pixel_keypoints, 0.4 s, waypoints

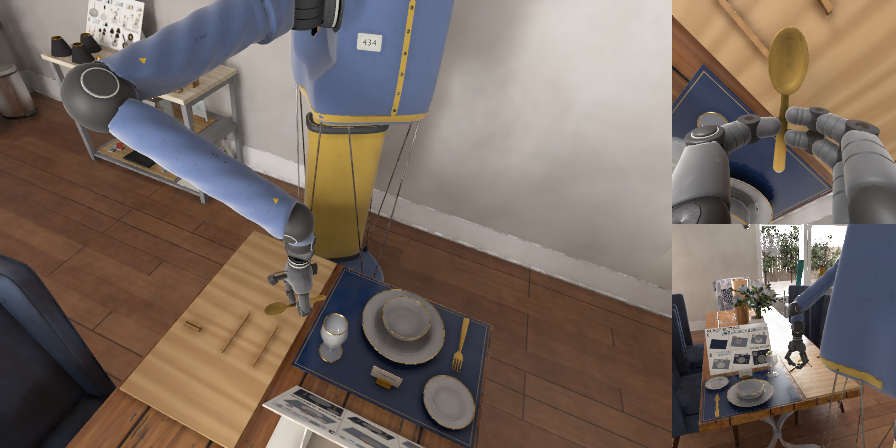R -109 230 1073, -8 73 68, -37 -65 66, 4, tips 0 -15 159, 15 11 160, -15 12 160. Camera 1758, 10 -70 -70

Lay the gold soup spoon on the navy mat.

R492564544493604545490600537t500504498i500498499m500498499
